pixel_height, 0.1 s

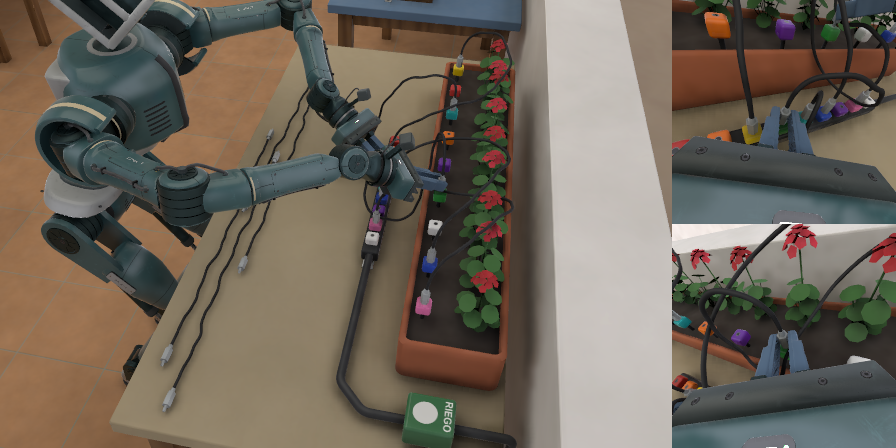R 201 846 978, 86 45 25, 28 0 -96, 13. L 111 930 1147, 68 45 -57, -65 1 -76, 13. Base. Camera 1000, 0 70 71, 100 0 0

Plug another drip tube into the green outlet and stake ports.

R435190129499500505487 L385167048502500503487 B500500500
